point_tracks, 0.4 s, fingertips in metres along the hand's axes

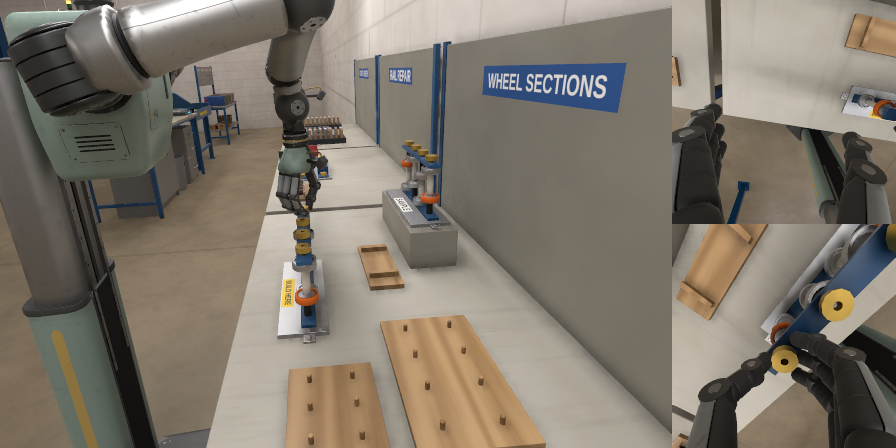R -81 -43 1018, 7 93 35, -66 31 -69, 24, tips 0 -21 145, 23 16 146, 0 21 147, -23 14 146. L -117 -252 1233, 5 94 35, 18 34 -93, 126, tips 0 76 145, 23 -74 147, 0 -74 147, -23 -74 147. Base. Camera 488, -5 -94 -35
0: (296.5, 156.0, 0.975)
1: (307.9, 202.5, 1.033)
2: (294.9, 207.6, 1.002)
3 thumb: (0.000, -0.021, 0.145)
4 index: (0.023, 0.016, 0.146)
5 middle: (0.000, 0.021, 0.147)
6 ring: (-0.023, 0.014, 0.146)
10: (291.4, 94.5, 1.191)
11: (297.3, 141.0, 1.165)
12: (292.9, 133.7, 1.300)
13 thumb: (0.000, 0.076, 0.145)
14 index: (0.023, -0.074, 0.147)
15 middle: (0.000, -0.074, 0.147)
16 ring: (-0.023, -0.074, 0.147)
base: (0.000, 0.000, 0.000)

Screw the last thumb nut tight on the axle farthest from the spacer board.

0: (297.0, 155.9, 0.977)
1: (307.6, 204.9, 1.016)
2: (295.6, 205.3, 1.019)
3 thumb: (0.000, -0.019, 0.144)
5 middle: (0.000, 0.016, 0.146)
6 ring: (-0.023, 0.015, 0.146)
10: (291.3, 94.4, 1.191)
11: (297.2, 140.9, 1.165)
12: (292.9, 133.6, 1.300)
